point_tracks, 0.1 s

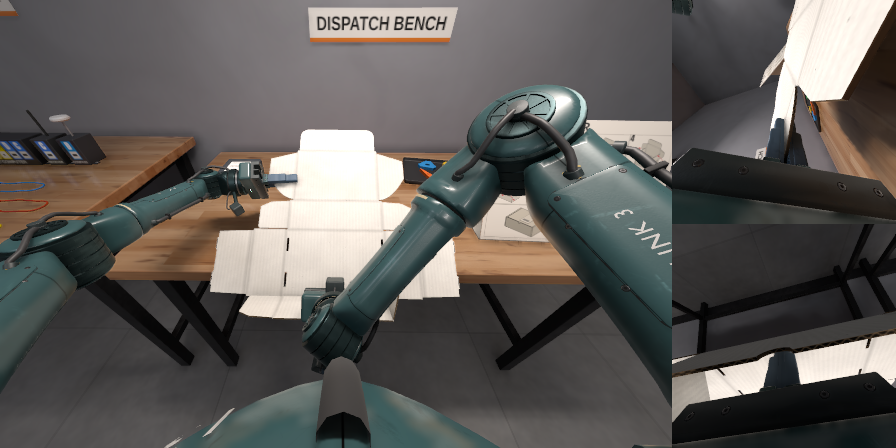R 0 144 490, 2 1 100, -100 -2 2, 0. L -112 -116 586, 99 -8 10, -7 33 94, 3. Base. Head 1 40. Camera 1199, 0 -76 -64
0: (333.3, 309.0, 0.370)
1: (339.4, 288.7, 0.490)
2: (330.3, 288.5, 0.490)
10: (244.7, 181.4, 0.574)
11: (292.5, 180.9, 0.597)
12: (291.6, 176.5, 0.576)
base: (0.000, 0.000, 0.000)
head: (0.022, 0.700)

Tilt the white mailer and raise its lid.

0: (333.9, 305.9, 0.366)
1: (339.7, 287.2, 0.486)
2: (330.5, 287.0, 0.486)
10: (244.7, 181.2, 0.574)
11: (292.5, 180.5, 0.596)
12: (291.6, 176.6, 0.577)
head: (0.020, 0.699)
